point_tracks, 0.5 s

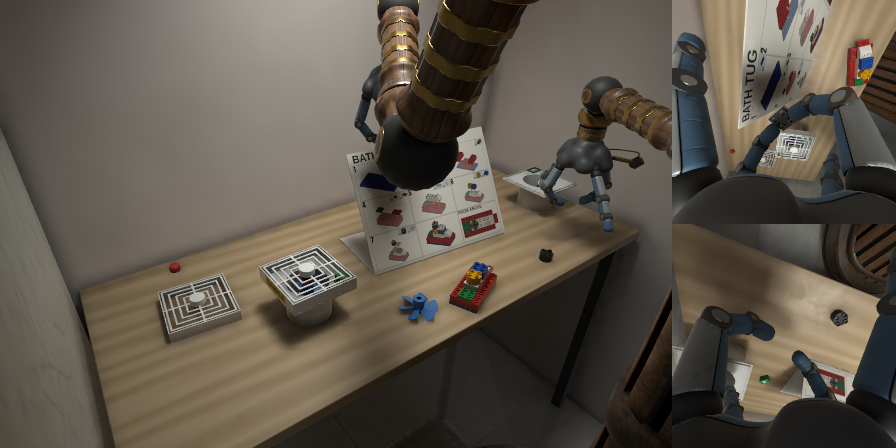R 612 -52 1164, 2 86 51, -99 7 -8, 41, tips 0 -30 163, 146 0 158, 0 30 163, -143 0 160. L 126 -183 1021, 2 83 56, 100 1 -6, 25, tips 0 21 163, 128 0 171, 0 -23 163, -130 0 170. Base. Camera 1432, -2 -86 -51
0: (582.3, 160.1, 1.102)
1: (581.4, 202.2, 1.166)
2: (558.9, 203.8, 1.161)
3: (0.000, -0.030, 0.163)
4: (0.146, 0.000, 0.158)
5: (0.000, 0.030, 0.163)
6: (-0.143, 0.000, 0.160)
10: (392.8, 90.4, 0.953)
11: (400.0, 142.7, 1.019)
12: (380.4, 142.6, 1.022)
13: (0.000, 0.021, 0.163)
14: (0.128, 0.000, 0.171)
15: (0.000, -0.023, 0.163)
16: (-0.130, 0.000, 0.170)
base: (0.000, 0.000, 0.000)

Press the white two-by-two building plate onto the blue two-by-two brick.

0: (582.3, 160.1, 1.102)
1: (581.4, 202.1, 1.166)
2: (558.9, 203.8, 1.161)
4: (0.145, 0.000, 0.158)
5: (0.000, 0.031, 0.163)
6: (-0.147, 0.000, 0.156)
10: (449.2, 108.2, 0.931)
11: (451.6, 161.5, 0.992)
12: (438.1, 160.1, 1.001)
13: (0.000, 0.006, 0.151)
14: (0.124, 0.000, 0.173)
15: (0.000, 0.000, 0.147)
16: (-0.134, 0.000, 0.167)
